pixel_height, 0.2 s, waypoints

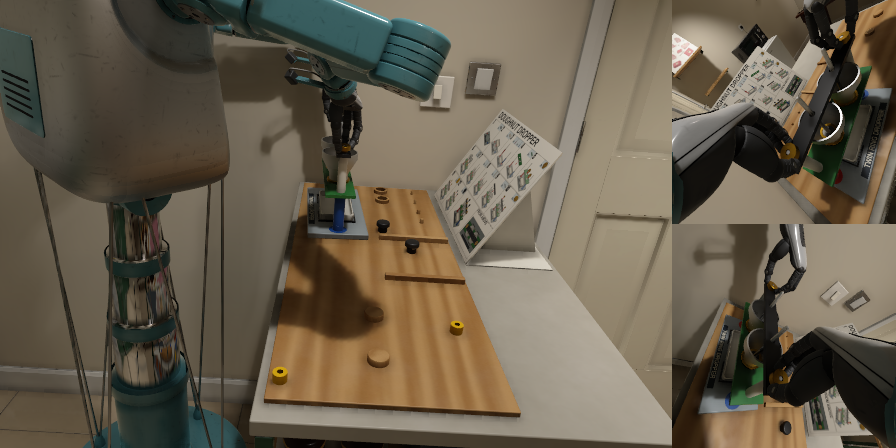R 36 306 1112, 0 100 1, 47 -1 88, 21, tips 15 26 124, 21 61 126, 4 63 125. L 25 306 1359, 0 100 0, -88 0 47, 21, tips 15 -27 124, 21 -64 125, 4 -63 125. Base. Camera 532, 3 41 91, 100 -7 0

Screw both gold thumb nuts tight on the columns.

R343143226499496500487t500499500i500501500m500501500 L337117226500496500487t500501500i500499500m500499500 B500500500
